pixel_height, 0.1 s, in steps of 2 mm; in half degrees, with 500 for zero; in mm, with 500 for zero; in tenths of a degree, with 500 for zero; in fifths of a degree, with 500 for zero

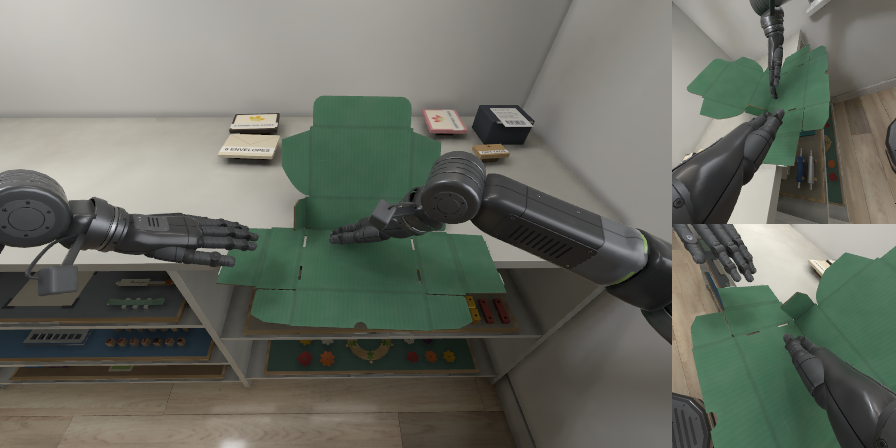R 59 432 315, -9 95 -29, -57 19 80, 25, tips 55 104 75, 27 144 97, 5 144 112, -18 145 98, -39 121 88. L -227 401 283, 4 100 3, -86 5 -50, 30, tips 55 -104 74, 27 -144 97, 4 -154 101, -17 -145 97, -39 -120 88. Base. Head 0 36. Camera 1273, 0 71 71, 100 0 0

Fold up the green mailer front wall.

R376266428479491500498t501501499i500499500m497496503r500500500l499502497 L188293425502497495501t500500500i500501500m500500500r500500500l499497496 B500500500 E501500
